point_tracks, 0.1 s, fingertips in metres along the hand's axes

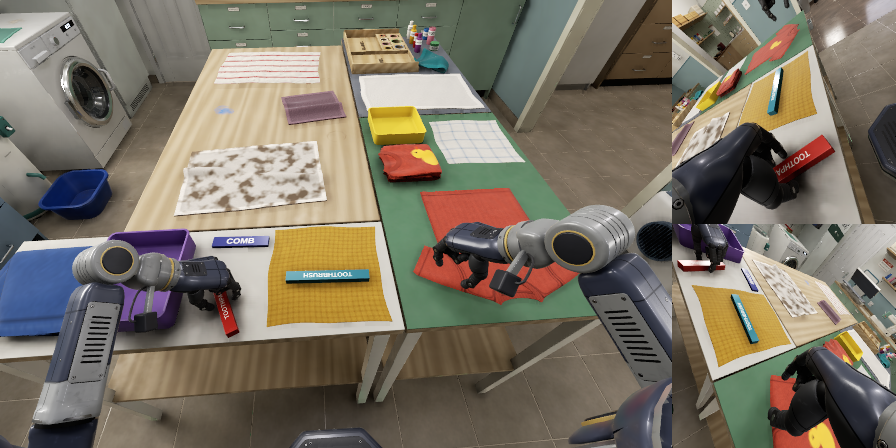R 220 89 572, 0 65 76, -61 -60 52, 28, tips 15 17 124, 15 76 125, 7 44 74, -10 40 66, -22 39 59. L -243 164 649, 0 64 76, -88 36 -30, 22, tips 15 -21 124, 15 -72 125, 7 -43 74, -10 -40 66, -22 -39 59. Base. Camera 620, 0 -65 -76
0: (473.7, 230.3, 0.481)
1: (462.2, 279.4, 0.560)
2: (441.7, 262.1, 0.585)
3 thumb: (0.015, 0.017, 0.124)
4 index: (0.015, 0.076, 0.125)
5 middle: (0.007, 0.044, 0.074)
6 ring: (-0.010, 0.040, 0.066)
7 little: (-0.022, 0.039, 0.059)
10: (202.3, 270.4, 0.557)
11: (211.3, 304.3, 0.642)
12: (230.8, 295.7, 0.655)
13 thumb: (0.015, -0.021, 0.124)
14 index: (0.015, -0.072, 0.125)
15 middle: (0.007, -0.043, 0.074)
16 ring: (-0.010, -0.040, 0.066)
17 little: (-0.022, -0.039, 0.059)
base: (0.000, 0.000, 0.000)

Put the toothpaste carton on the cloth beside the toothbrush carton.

0: (473.6, 230.4, 0.481)
1: (462.1, 279.4, 0.560)
2: (441.7, 262.1, 0.585)
4 index: (0.015, 0.077, 0.125)
6 ring: (-0.010, 0.040, 0.065)
7 little: (-0.021, 0.039, 0.059)
10: (202.5, 270.7, 0.558)
11: (213.1, 303.8, 0.644)
12: (229.4, 296.7, 0.655)
13 thumb: (0.016, -0.026, 0.124)
14 index: (0.015, -0.067, 0.125)
15 middle: (0.007, -0.044, 0.073)
17 little: (-0.021, -0.039, 0.060)
